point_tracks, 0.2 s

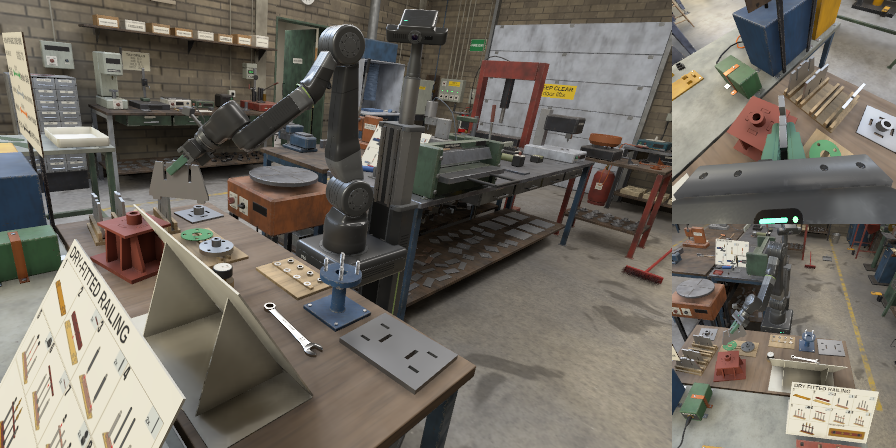R -451 -151 1106, -79 56 27, 7 -35 93, 8. Base. Camera 548, 9 -93 -35
0: (202.6, 142.0, 1.074)
1: (170.1, 169.6, 1.093)
2: (174.7, 167.4, 1.119)
base: (0.000, 0.000, 0.000)

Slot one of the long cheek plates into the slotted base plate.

0: (216.8, 144.2, 1.051)
1: (182.7, 173.7, 1.057)
2: (184.4, 171.8, 1.076)
